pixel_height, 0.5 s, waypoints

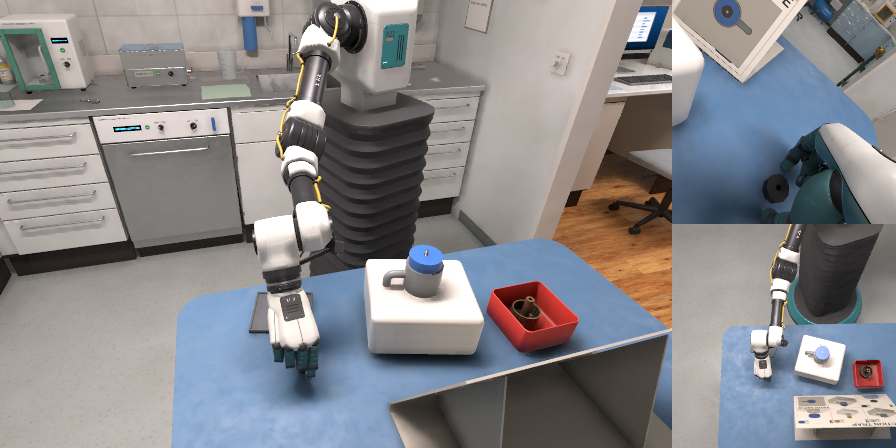R -44 599 473, 0 100 1, 33 1 -94, 27, tips 15 17 125, 15 75 125, 6 43 74, -10 40 66, -21 39 59. Base. Camera 623, 1 55 84, 100 -2 0

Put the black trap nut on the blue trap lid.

R303361018500500500496t500504499i500496500m500501499r500500500l500500500 B500500500
